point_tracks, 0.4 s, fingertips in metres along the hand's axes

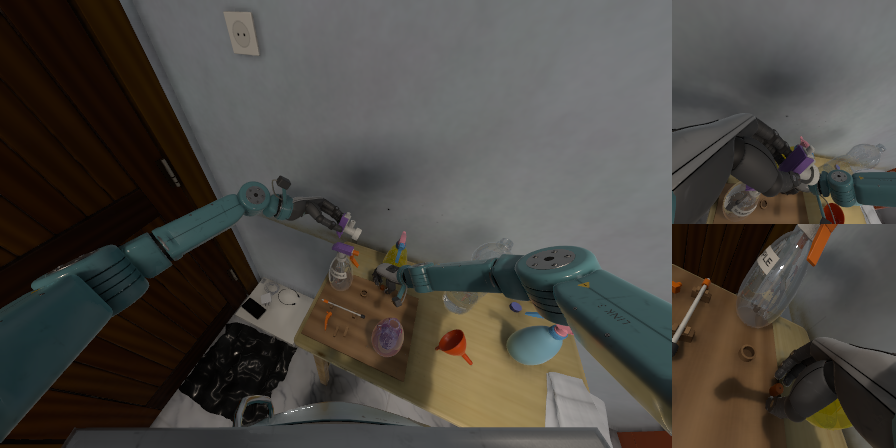R 165 218 787, 0 70 71, -53 -61 59, 28, tips 15 26 124, 24 68 125, 6 69 125. L 11 -1 584, 83 56 -2, -31 43 -85, 17, tips 14 -28 125, 22 -60 125, 4 -60 126. Base. Head 0 46. Camera 744, 0 -70 -72
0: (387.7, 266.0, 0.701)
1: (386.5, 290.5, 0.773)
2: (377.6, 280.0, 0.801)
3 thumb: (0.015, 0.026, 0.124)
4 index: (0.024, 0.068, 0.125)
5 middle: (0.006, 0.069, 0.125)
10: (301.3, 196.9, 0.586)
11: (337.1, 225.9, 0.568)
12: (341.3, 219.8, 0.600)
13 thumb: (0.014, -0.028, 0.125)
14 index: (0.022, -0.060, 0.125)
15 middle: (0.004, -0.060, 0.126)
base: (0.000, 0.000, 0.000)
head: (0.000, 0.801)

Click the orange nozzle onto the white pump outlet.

0: (387.9, 266.0, 0.701)
1: (386.2, 290.0, 0.774)
2: (378.3, 280.6, 0.800)
3 thumb: (0.015, 0.030, 0.124)
4 index: (0.024, 0.066, 0.125)
5 middle: (0.006, 0.066, 0.125)
10: (301.3, 196.9, 0.586)
11: (338.0, 224.6, 0.575)
12: (340.5, 220.9, 0.594)
13 thumb: (0.015, -0.049, 0.118)
14 index: (0.020, -0.048, 0.121)
15 middle: (0.005, -0.051, 0.122)
